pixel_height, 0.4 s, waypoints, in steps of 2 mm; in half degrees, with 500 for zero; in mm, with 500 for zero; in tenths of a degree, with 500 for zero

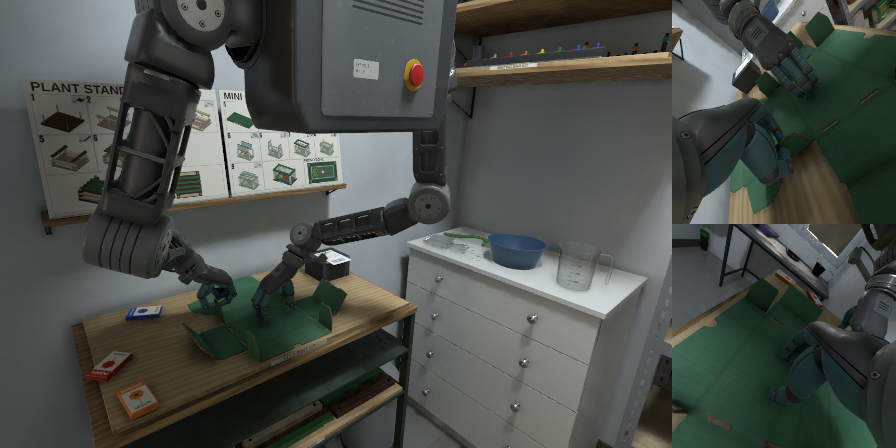R -149 532 916, 0 100 0, -78 0 -62, 55, tips 15 15 124, 21 84 126, 4 86 125, -12 86 122. L -310 517 912, -10 99 13, -79 0 -62, 2, tips 17 -34 106, 18 -57 108, 6 -43 74, -10 -40 66. Base. Camera 1446, 1 29 96, 100 -2 0

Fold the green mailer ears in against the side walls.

R276317449500500500508t500492500i500501500m500499500r500500500 L217306465500500500499t500498499i500505499m500500500r500500500 B500500500
